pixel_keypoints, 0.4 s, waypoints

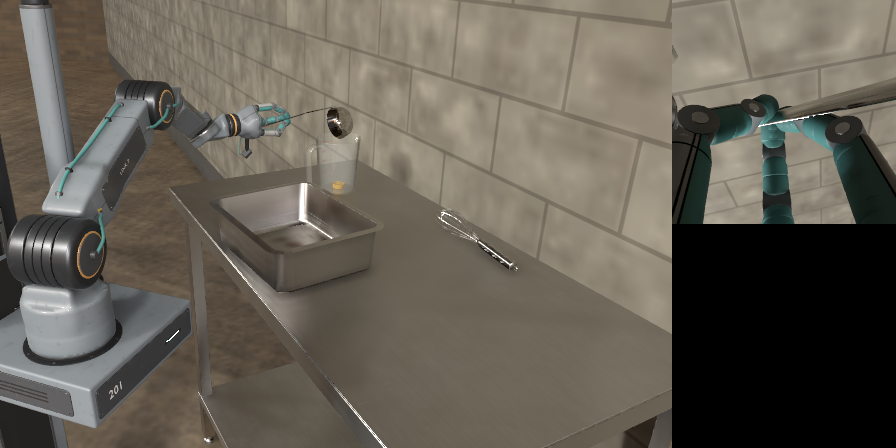R -146 -298 1737, 81 -22 55, -45 -82 35, 1, tips 0 -13 146, -2 1 143, -9 -5 145. Camera 604, 2 -92 -40

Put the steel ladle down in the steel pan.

R411309477452327477447301484t498535473i493478488m533481465
